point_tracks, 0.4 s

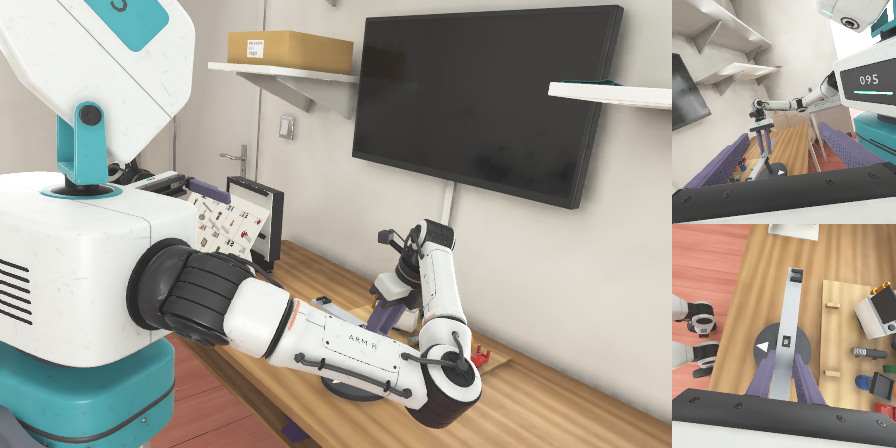R 80 224 1029, -35 76 54, 76 -10 64, 31. L -276 -31 1016, 81 29 -50, -58 35 -74, 128. Base. Camera 600, 9 -96 -26
0: (399.1, 292.3, 0.964)
1: (365.1, 335.7, 1.012)
2: (383.1, 329.7, 1.045)
10: (160.5, 192.1, 1.076)
11: (168.3, 220.1, 0.961)
12: (225.6, 196.1, 1.070)
base: (0.000, 0.000, 0.000)

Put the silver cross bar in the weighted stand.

0: (398.5, 296.3, 0.965)
1: (366.4, 338.7, 1.017)
2: (380.8, 333.8, 1.044)
10: (160.5, 192.1, 1.076)
11: (168.2, 220.1, 0.961)
12: (225.5, 196.1, 1.070)
